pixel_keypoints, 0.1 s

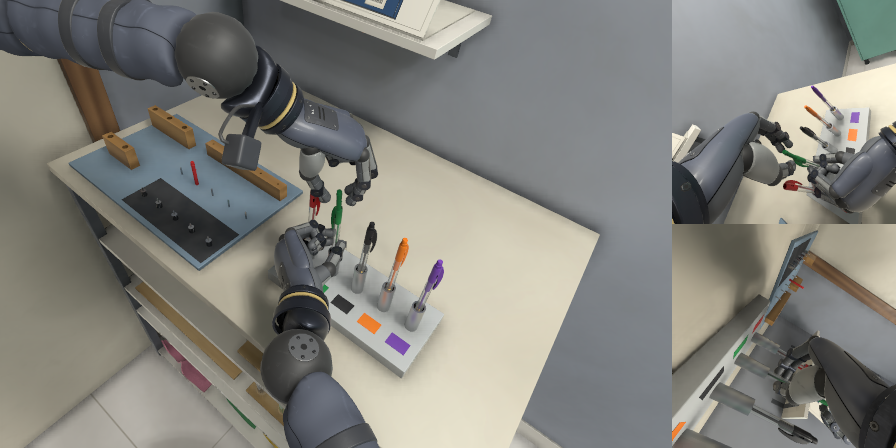R -5 27 596, 61 -40 69, -77 -50 39, 7, tips 15 36 125, 23 57 125, 6 58 126, -10 41 61, -22 40 55. L 2 -40 524, 3 58 82, -99 11 -4, 18, tips 14 -30 125, 24 -63 125, 7 -64 125, -10 -40 66, -22 -39 59. Base. Camera 553, 8 -68 -72

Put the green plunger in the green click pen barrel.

R438586500501531502491521498t500506498i500498499m500498499r500500500l500500500 L498350495487456500513453500t500500500i500500500m500500500r500500500l500500500 B500500500
